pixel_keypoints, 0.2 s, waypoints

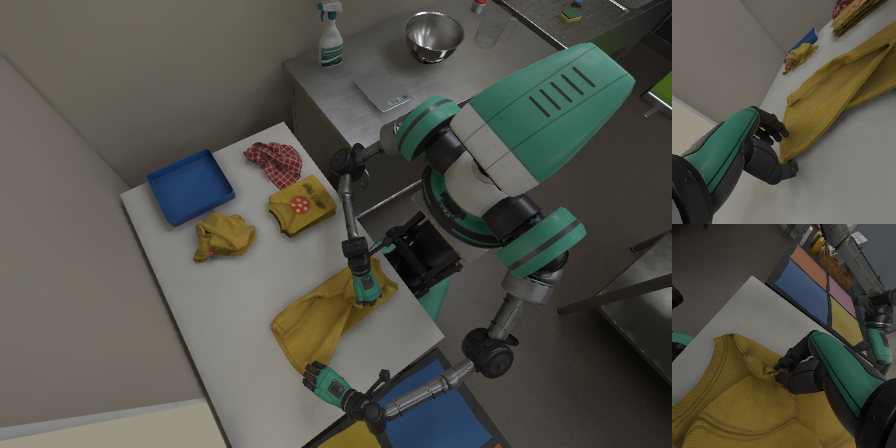R 105 227 1062, -5 43 90, 45 82 -36, 0, tips 14 40 125, 22 52 126, 5 52 126, -13 47 122, -28 49 109. L -46 443 971, -38 25 89, 72 68 12, 41, tips 15 -18 124, 21 -75 126, 4 -75 125, -13 -75 122, -27 -78 109. Base. Camera 1916, 5 -43 -90

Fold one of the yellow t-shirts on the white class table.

Rt505534483i497479490m500491496r500500500l500501500 L499732501t500500500m500500500r500501500l500500500
